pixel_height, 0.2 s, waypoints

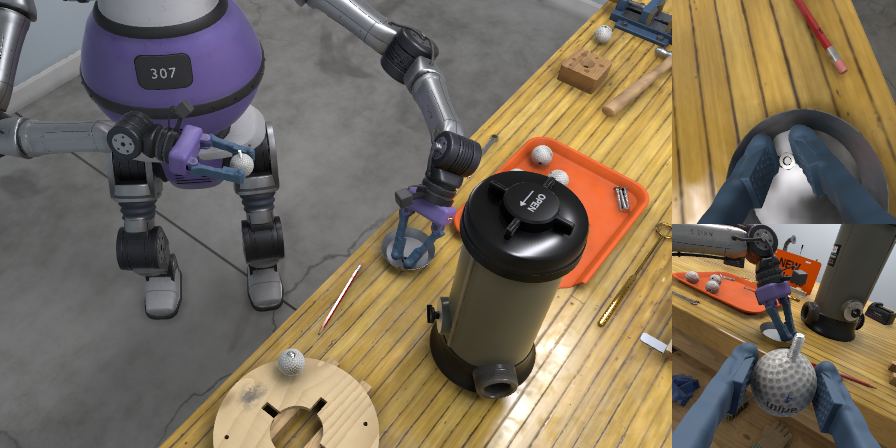R -149 919 917, 97 10 -24, -24 0 -97, 38. L 151 1039 808, -38 80 -46, -77 1 64, 10. Camera 1059, 2 76 65, 100 -2 0

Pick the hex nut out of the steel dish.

R242166138499499500462 L403260005503499499498
